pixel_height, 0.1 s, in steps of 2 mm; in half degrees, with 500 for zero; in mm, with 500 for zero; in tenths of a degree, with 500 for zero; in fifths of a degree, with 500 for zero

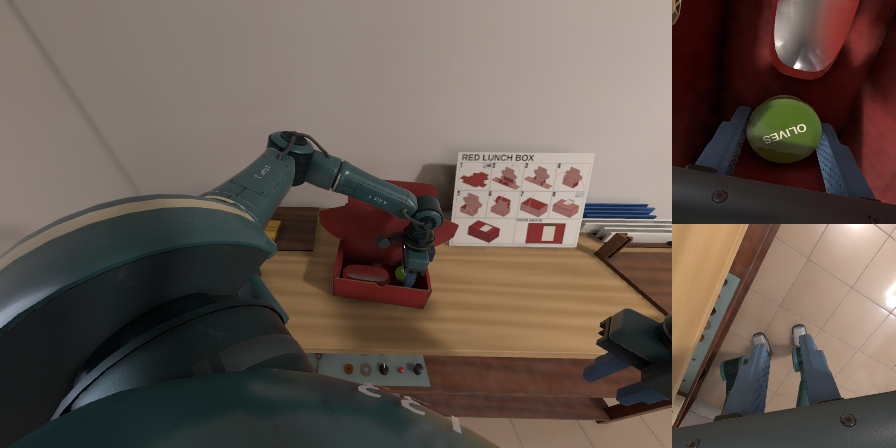R 405 394 102, -1 100 0, 67 1 -74, 27. L 190 495 376, 1 100 0, 16 0 99, 56. Base. Head 49 40. Camera 1343, 0 64 77, 100 0 0

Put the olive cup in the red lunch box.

R609383474 L404279412501500500497 B500500500
